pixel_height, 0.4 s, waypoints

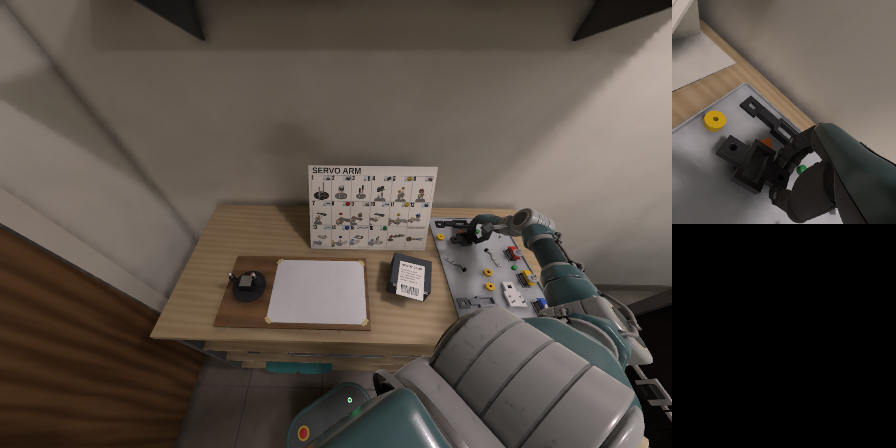R 507 665 491, 0 100 0, -8 1 100, 18, tips 15 31 124, 24 63 125, 6 64 125, -10 41 57, -22 41 51. Base. Head -29 50. Camera 702, 0 77 64, 100 0 0

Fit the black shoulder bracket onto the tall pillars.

R470229093500500500485t504531486i497484494m499483492r500502499l500500500 B500499500 E500500
